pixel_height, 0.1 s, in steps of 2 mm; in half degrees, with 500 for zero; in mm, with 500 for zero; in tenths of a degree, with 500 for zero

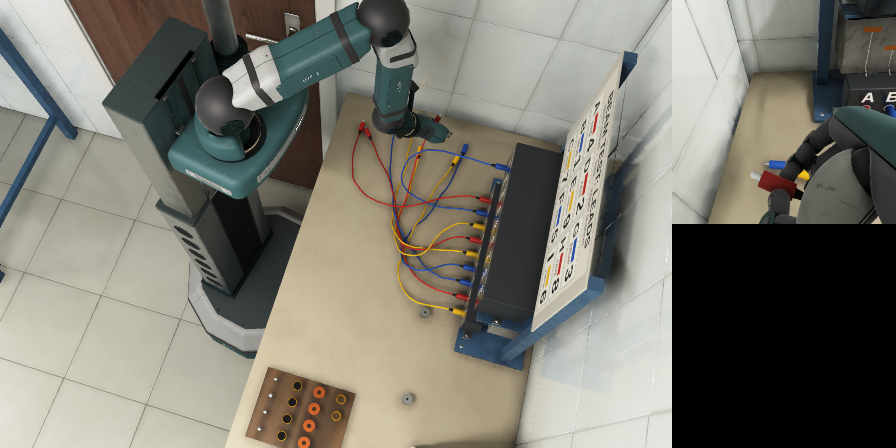R 254 1463 885, 18 73 66, 83 25 -50, 1, tips 18 34 106, 18 57 108, 6 45 63. Base. Camera 2420, 0 93 38, 100 1 0

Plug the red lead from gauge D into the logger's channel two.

R437118502511520512499t502515492i503485490m500500500
